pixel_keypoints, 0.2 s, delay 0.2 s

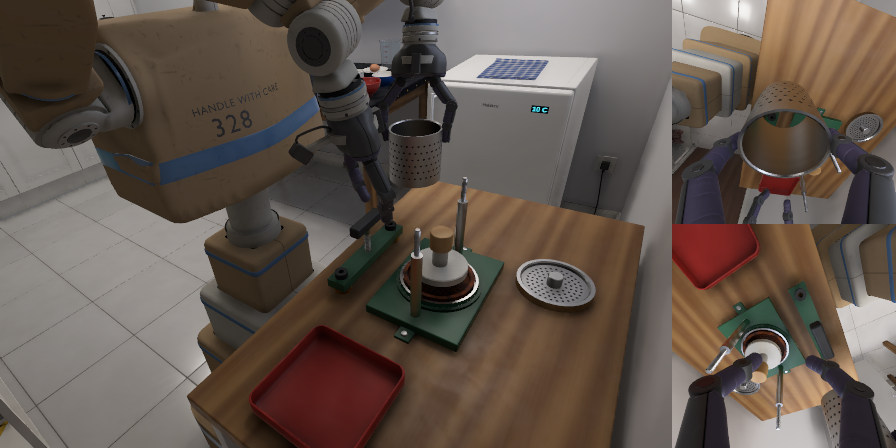R 56 -30 566, 29 75 59, -38 -48 79, 50, tips 0 -34 146, 0 33 146. L 144 -165 706, 2 93 37, 94 10 -31, 89, tips 0 54 146, 0 -51 147. Base. Camera 459, -9 -83 -54

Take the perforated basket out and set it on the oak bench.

R575374506604501493582463504i500500500 L583331585604427586556423576t500469497i500546491 B500500500
